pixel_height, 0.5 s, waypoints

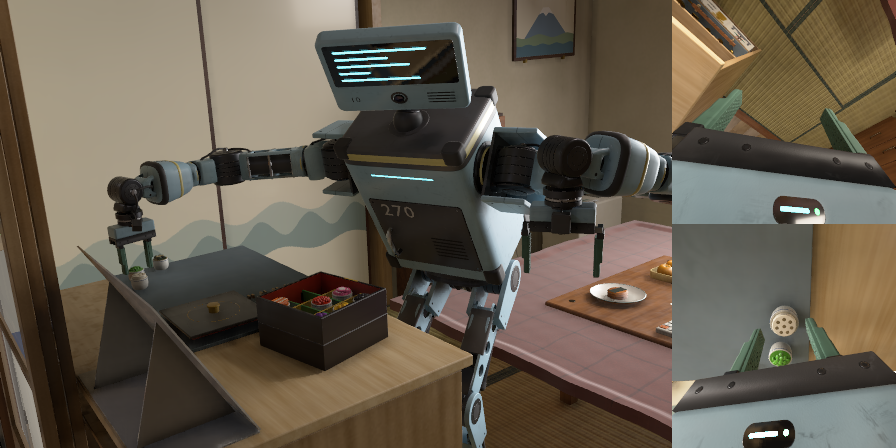R -564 543 1690, 1 100 1, -74 2 -67, 59. L 390 425 1166, 0 100 -1, 93 0 -38, 110. Base. Camera 613, -2 26 97, 100 6 0

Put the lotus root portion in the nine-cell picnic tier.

R138274046500500500500 L560267188
